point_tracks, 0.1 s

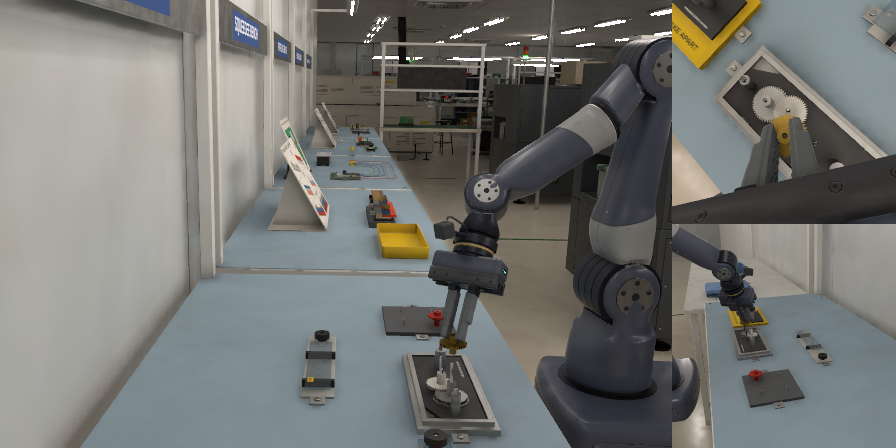R 182 166 1050, -28 93 -24, -85 -12 51, 13. Camera 481, 2 -98 -21
0: (470.8, 257.4, 1.079)
1: (463.1, 332.9, 1.041)
2: (443.0, 328.6, 1.058)

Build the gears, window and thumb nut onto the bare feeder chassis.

0: (470.2, 261.3, 1.081)
1: (458.5, 335.8, 1.046)
2: (446.3, 333.2, 1.056)
